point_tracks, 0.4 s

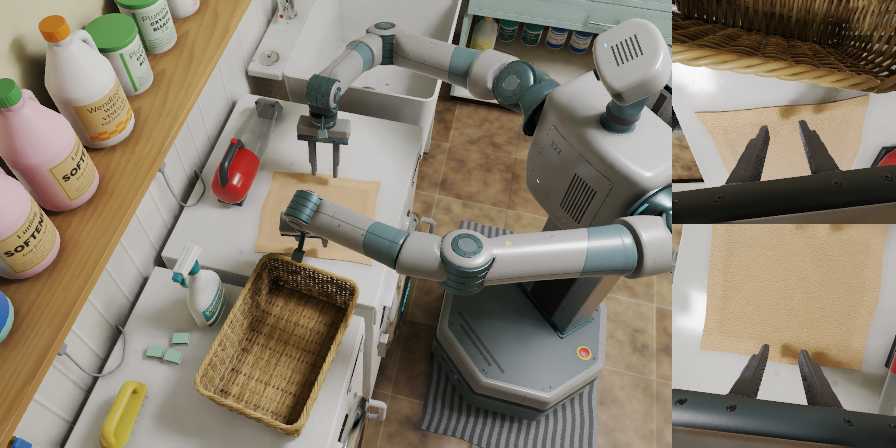R -29 -142 1615, 1 66 75, -99 -11 11, 46. L -56 42 1496, 3 27 96, -100 -7 5, 46. Camera 2183, -3 -54 -84
0: (323.1, 135.5, 1.524)
1: (336.2, 171.1, 1.611)
2: (311.8, 168.5, 1.618)
10: (309.0, 227.2, 1.380)
11: (299.4, 239.1, 1.497)
12: (325.9, 240.9, 1.494)

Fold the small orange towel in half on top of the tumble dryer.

0: (323.4, 144.4, 1.547)
1: (336.5, 179.0, 1.634)
2: (312.4, 176.6, 1.641)
10: (309.0, 231.6, 1.409)
11: (299.5, 243.0, 1.526)
12: (325.5, 244.6, 1.522)
